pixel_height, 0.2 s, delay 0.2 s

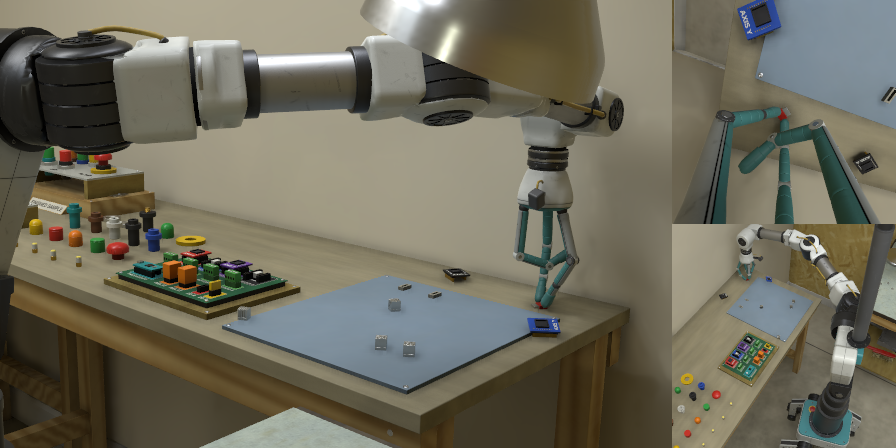R 320 408 1321, 0 100 0, -61 0 79, 33, tips 0 -12 199, -38 -22 122, -11 7 200. Base. Camera 418, 0 22 98, 100 -2 0

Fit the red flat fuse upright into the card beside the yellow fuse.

R538286028500500500486t500507498i500500500m503491498 B500500500
